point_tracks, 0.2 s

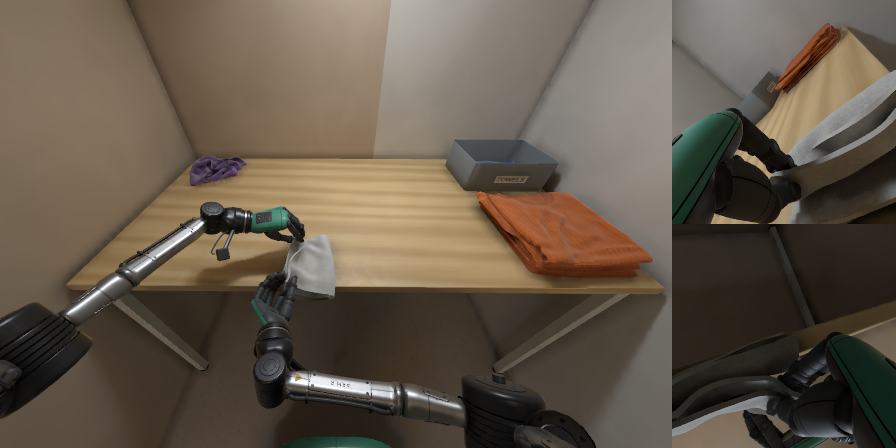R -108 138 545, 31 -72 62, -73 24 64, 1, tips 18 44 124, 22 60 128, 4 61 123, -13 52 122, -28 54 109. L -110 42 642, 49 47 74, -85 45 27, 1, tips 15 -38 124, 22 -54 127, 8 -54 127, -13 -47 122, -27 -49 109. Base. Head 0 35. Camera 504, 0 -75 -66
0: (266.1, 329.9, 0.471)
1: (293.2, 279.3, 0.538)
2: (288.0, 280.0, 0.552)
3: (0.018, 0.044, 0.124)
4: (0.022, 0.060, 0.128)
5: (0.004, 0.061, 0.123)
6: (-0.013, 0.052, 0.122)
7: (-0.028, 0.054, 0.109)
10: (266.8, 217.2, 0.554)
11: (293.6, 239.4, 0.645)
12: (299.6, 236.1, 0.639)
13: (0.015, -0.038, 0.124)
14: (0.022, -0.054, 0.127)
15: (0.008, -0.054, 0.127)
16: (-0.013, -0.047, 0.122)
17: (-0.027, -0.049, 0.109)
base: (0.000, 0.000, 0.000)
head: (0.001, 0.602)

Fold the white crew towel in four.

0: (265.7, 331.3, 0.473)
1: (292.3, 280.5, 0.541)
2: (287.5, 281.3, 0.554)
3: (0.022, 0.086, 0.098)
4: (0.018, 0.024, 0.112)
5: (0.004, 0.056, 0.121)
7: (-0.028, 0.055, 0.109)
10: (265.9, 219.6, 0.559)
11: (293.4, 241.0, 0.649)
12: (298.9, 238.0, 0.643)
13: (0.022, -0.081, 0.098)
14: (0.018, -0.026, 0.113)
15: (0.005, -0.039, 0.118)
